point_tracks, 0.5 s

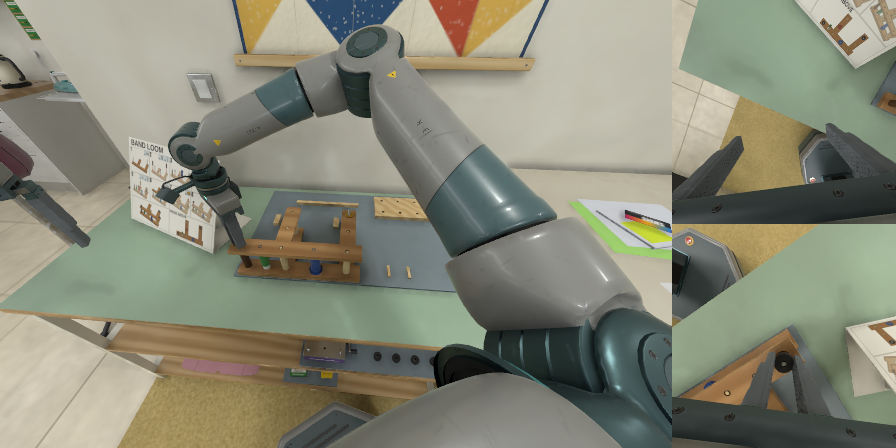R -264 41 599, 0 73 69, -70 -49 52, 27. L -568 53 423, 0 73 69, 88 -32 34, 128. Base. Head -28 43. Camera 582, 0 -73 -69
0: (220.6, 203.2, 0.516)
1: (240.4, 243.3, 0.586)
2: (232.1, 233.9, 0.611)
10: (-38.3, 200.7, 0.341)
11: (83.9, 237.7, 0.449)
12: (-21.5, 266.4, 0.398)
base: (0.000, 0.000, 0.000)
head: (-0.488, 0.756)

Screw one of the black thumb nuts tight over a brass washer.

0: (220.2, 203.4, 0.516)
1: (241.9, 244.8, 0.583)
2: (230.4, 232.9, 0.614)
